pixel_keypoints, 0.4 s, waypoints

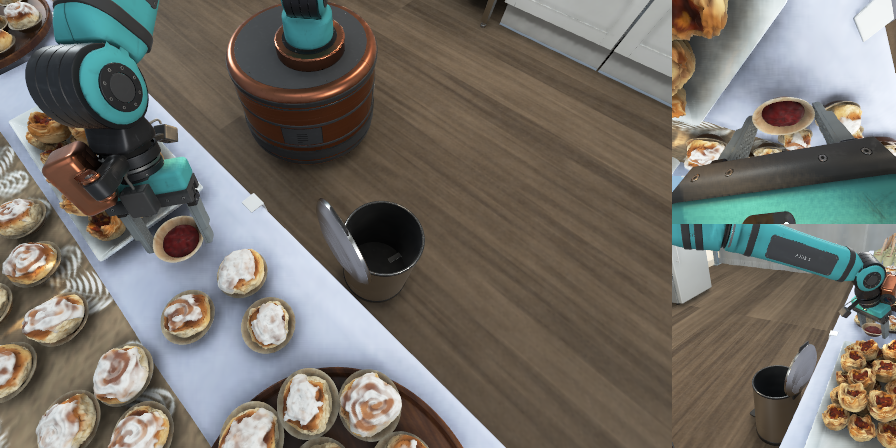R -242 22 490, 11 76 64, 98 -18 5, 77. Camera 1228, -3 -44 -90

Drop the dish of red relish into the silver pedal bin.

R363353467364477471425457476
